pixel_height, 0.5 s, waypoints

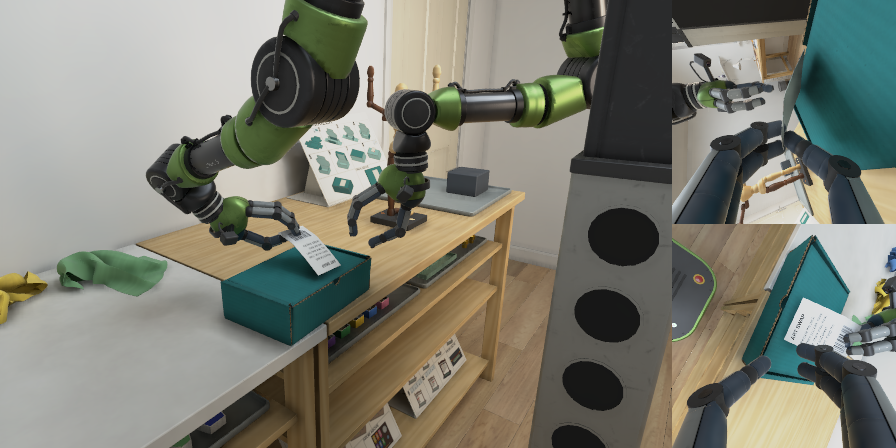R 52 297 810, -59 81 0, -81 -59 0, 27, tips 0 -23 145, 12 22 147, -12 22 146. L -88 297 827, 95 28 16, -31 92 22, 0, tips 0 6 145, 12 -7 146, -12 -5 145. Base. Camera 436, 0 32 95, 100 1 0

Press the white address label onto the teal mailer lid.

R326242121500500501500t500500500i500500500m500500500 L287239118512500518500t500489496i500511495m500514492 B500500500
